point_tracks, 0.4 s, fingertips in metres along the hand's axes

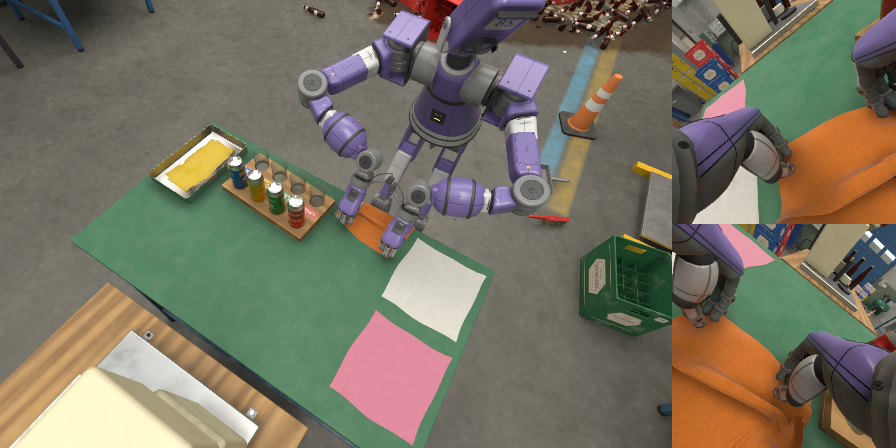R 53 -18 1218, -3 47 88, -54 73 -41, 8, tips 15 35 124, 21 58 125, 4 58 125, -12 59 122. L 167 73 1170, -3 48 88, 54 -73 42, 8, tips 15 -35 124, 21 -58 125, 4 -58 125, -13 -59 122. Base. Camera 1035, 6 -53 -85
0: (353.1, 198.9, 1.112)
1: (352.8, 214.7, 1.224)
2: (348.4, 220.7, 1.212)
3 thumb: (0.015, 0.035, 0.124)
4 index: (0.021, 0.058, 0.125)
5 middle: (0.004, 0.058, 0.125)
6 ring: (-0.012, 0.059, 0.122)
10: (392.1, 228.0, 1.065)
11: (387.9, 241.9, 1.176)
12: (383.8, 248.4, 1.164)
13 thumb: (0.015, -0.035, 0.124)
14 index: (0.021, -0.058, 0.125)
15 middle: (0.004, -0.058, 0.125)
16 ring: (-0.013, -0.059, 0.122)
base: (0.000, 0.000, 0.000)

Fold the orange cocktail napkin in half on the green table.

0: (352.2, 200.5, 1.111)
1: (352.0, 216.0, 1.222)
2: (347.5, 222.3, 1.210)
4 index: (0.021, 0.060, 0.126)
10: (391.4, 229.5, 1.065)
11: (387.4, 243.1, 1.176)
12: (383.2, 249.8, 1.164)
14 index: (0.021, -0.060, 0.125)
